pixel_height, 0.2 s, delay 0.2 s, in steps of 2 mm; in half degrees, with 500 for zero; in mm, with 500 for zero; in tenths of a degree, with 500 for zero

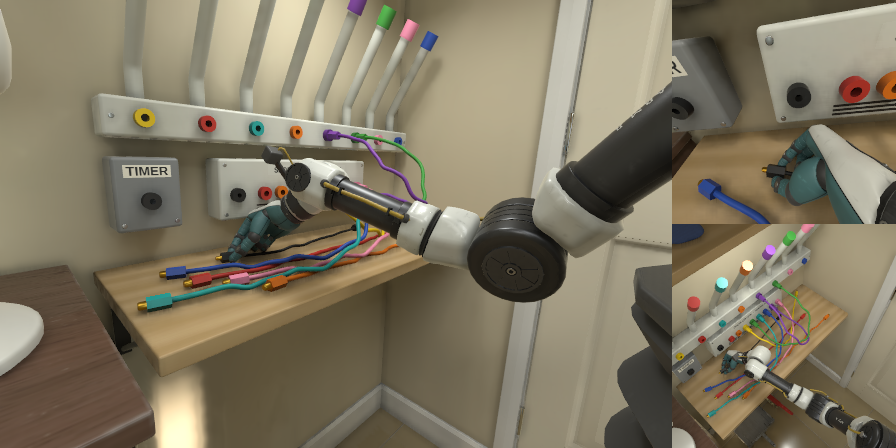R -189 185 585, -58 73 -36, -49 4 87, 5, tips 15 31 125, 16 59 125, 7 44 67, -9 40 59, -21 40 54. Base. Camera 979, 1 20 98, 100 -3 0

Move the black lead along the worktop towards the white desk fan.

R233255396500500500495t501514496i502487496m500501497r499502498l500501498 B500500500
